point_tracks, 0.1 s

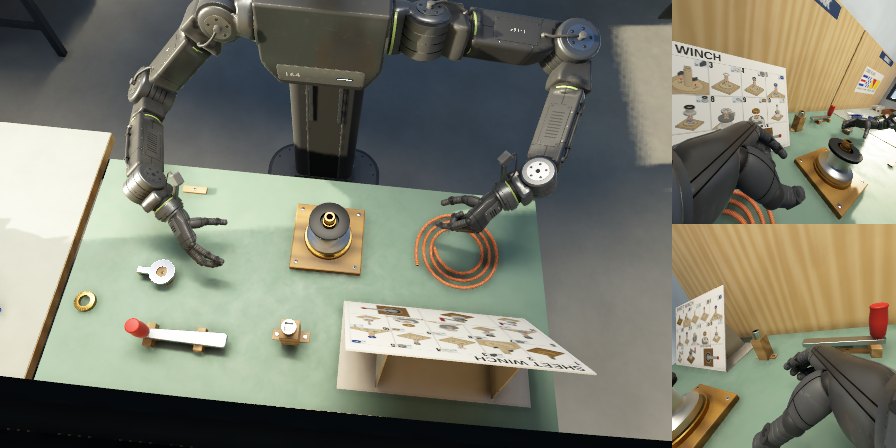R -257 39 1015, 82 23 52, 0 92 -40, 81, tips 12 -8 104, 17 86 105, 3 87 106, -10 87 103, -24 86 86. L 229 -23 974, -80 -3 60, 34 -85 40, 25, tips 13 -13 105, 13 -65 106, 6 -37 62, -8 -34 55, -18 -33 50. Camera 1819, 4 -41 -91
0: (165.4, 228.8, 0.952)
1: (222.2, 220.0, 1.035)
2: (217.8, 262.0, 0.995)
3: (0.012, -0.008, 0.104)
4: (0.017, 0.086, 0.105)
5: (0.003, 0.087, 0.106)
6: (-0.010, 0.087, 0.103)
7: (-0.024, 0.086, 0.086)
10: (498.7, 213.5, 0.902)
11: (444.5, 203.6, 0.984)
12: (439.3, 221.4, 0.965)
13: (0.013, -0.013, 0.105)
14: (0.013, -0.065, 0.106)
15: (0.006, -0.037, 0.062)
16: (-0.008, -0.034, 0.055)
17: (-0.018, -0.033, 0.050)

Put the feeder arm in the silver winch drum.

0: (132.0, 231.9, 0.934)
1: (191.0, 225.8, 1.025)
2: (183.6, 268.5, 0.985)
5: (0.003, 0.088, 0.105)
14: (0.013, -0.066, 0.106)
15: (0.006, -0.037, 0.061)
16: (-0.008, -0.033, 0.055)
